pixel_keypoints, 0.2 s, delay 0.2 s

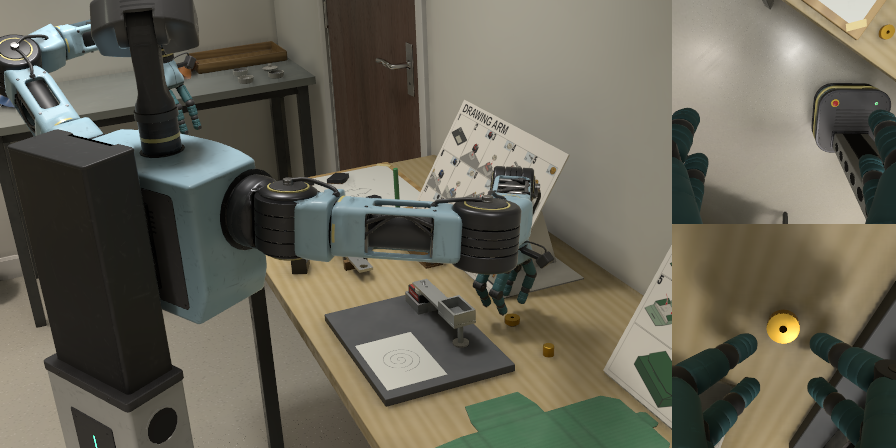R 301 133 1584, 2 89 46, -76 32 -57, 35, tips 19 -26 131, 19 25 131, -19 26 131, -19 -26 131. L -357 -219 1905, 8 91 40, 77 20 -61, 112, tips 19 66 131, 19 -66 131, -19 -66 131, -19 66 131. Base. Camera 830, -8 -91 -40

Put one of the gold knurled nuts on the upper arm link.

R670543507677620508655639506t500500500i500500500m500500500r500500500 L326265500354353500315341500 B500500500
